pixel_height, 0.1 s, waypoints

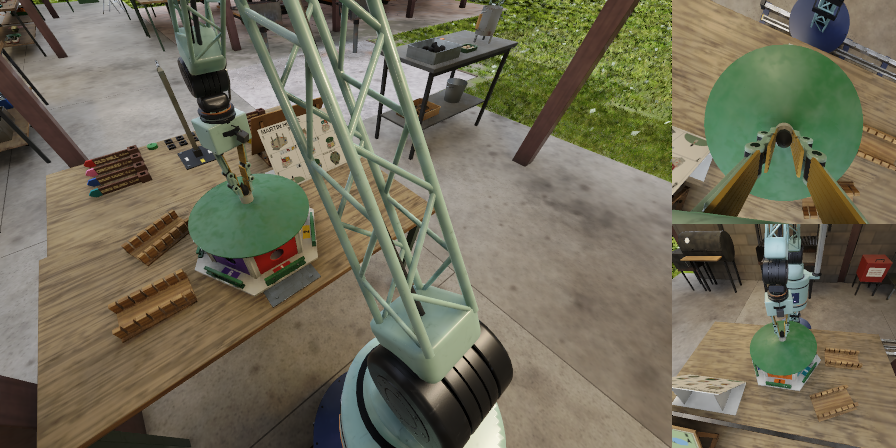R -310 558 666, 0 100 0, -62 0 -79, 28. Base. Camera 848, 0 74 67, 100 0 0

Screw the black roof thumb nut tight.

R242186291500499500508 B500500500
